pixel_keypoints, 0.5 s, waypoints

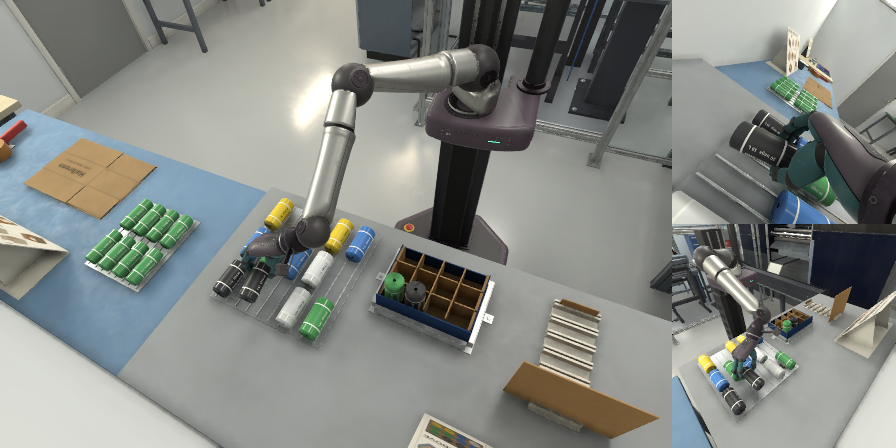R -196 122 1062, -17 66 73, -93 -35 10, 41, tips 15 20 124, 23 76 125, 6 76 125, -10 41 57, -22 41 51. Base. Camera 955, -11 -62 -78

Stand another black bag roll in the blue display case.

R498535402480565425464565392t502533489i498482496m500483495r499501499l500501500 B500500500
